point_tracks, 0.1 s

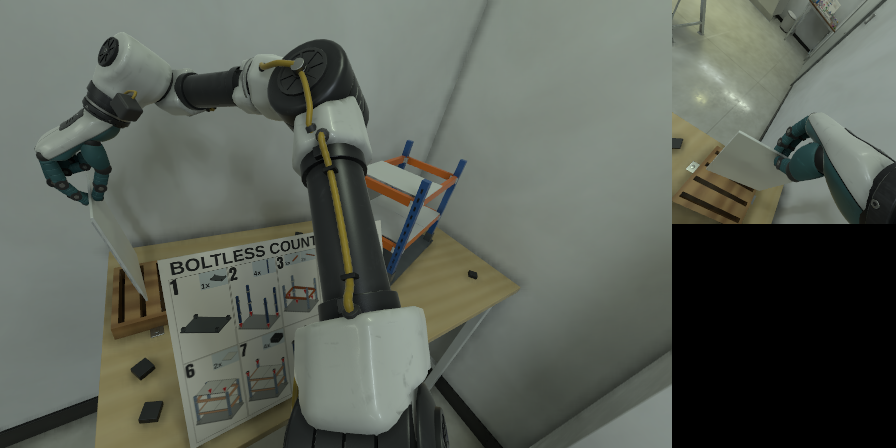R -415 -49 456, -18 79 59, -83 20 -52, 0, tips 15 39 124, 23 53 124, 7 55 126, -10 41 60, -20 37 55. Base. Head -76 29. Camera 555, 20 -83 -53
0: (58.8, 121.9, 0.385)
1: (96.6, 192.8, 0.461)
2: (81.1, 194.5, 0.451)
3: (0.015, 0.039, 0.124)
4: (0.023, 0.053, 0.124)
5: (0.007, 0.055, 0.126)
6: (-0.010, 0.041, 0.060)
7: (-0.020, 0.037, 0.055)
base: (0.000, 0.000, 0.000)
head: (-1.334, 0.513)

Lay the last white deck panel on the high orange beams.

0: (58.2, 113.8, 0.373)
1: (98.5, 183.7, 0.457)
2: (83.2, 186.4, 0.446)
3: (0.017, 0.052, 0.119)
4: (0.022, 0.048, 0.122)
5: (0.006, 0.048, 0.123)
7: (-0.020, 0.036, 0.055)
